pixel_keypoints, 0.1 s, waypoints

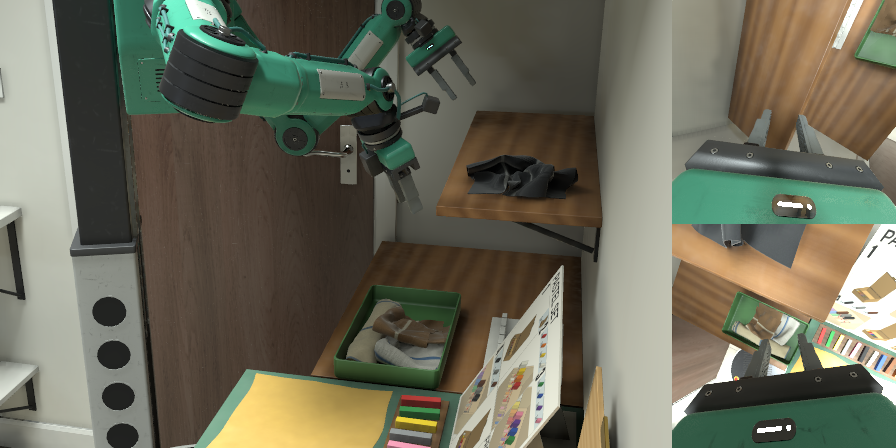R 121 -41 1505, 37 78 50, 35 38 -85, 40. L 262 -286 1890, 61 79 7, -78 57 26, 38. Base. Camera 1629, -1 -94 -35

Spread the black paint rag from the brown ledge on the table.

R559331485577413487596428487 L590232490613314489636289490 B500500500
